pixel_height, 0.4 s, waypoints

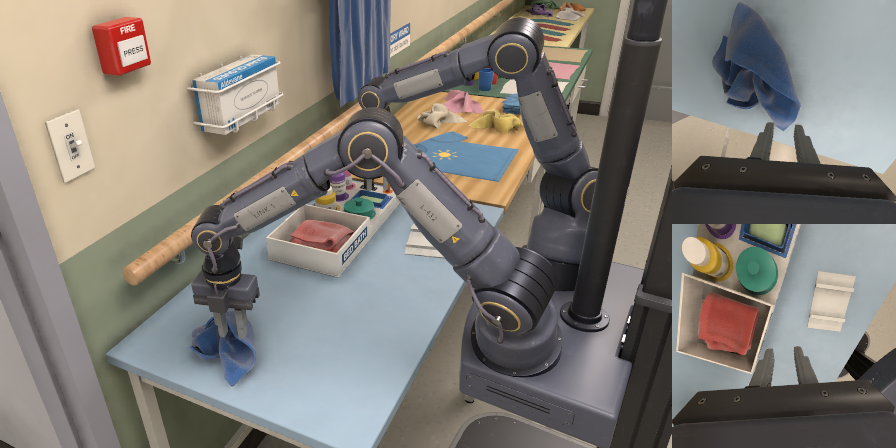R 71 633 1270, 0 100 4, 100 1 -4, 28. L -229 729 866, 0 100 0, 97 0 -22, 28. Base. Camera 830, -2 50 86, 100 4 0

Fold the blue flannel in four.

R388185196504447501503 L229343080500552500500
